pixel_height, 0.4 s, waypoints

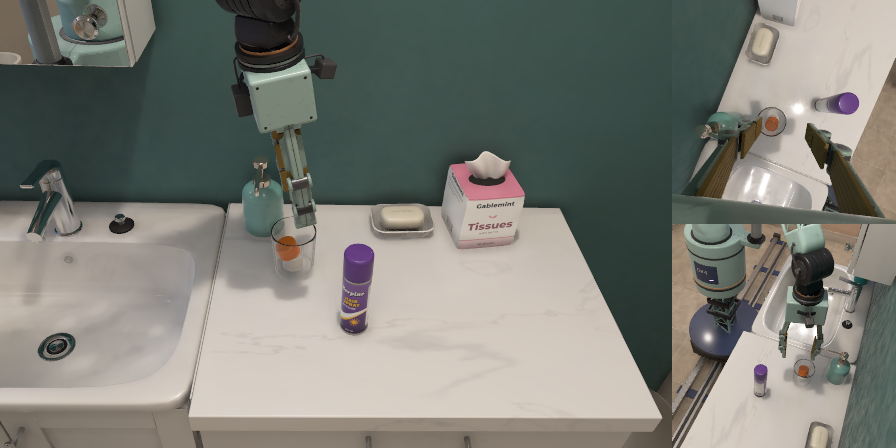R -44 570 745, 13 99 5, 27 1 -96, 86. Camera 765, 2 64 76, 100 -3 0

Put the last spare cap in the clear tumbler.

R302193245506500472504
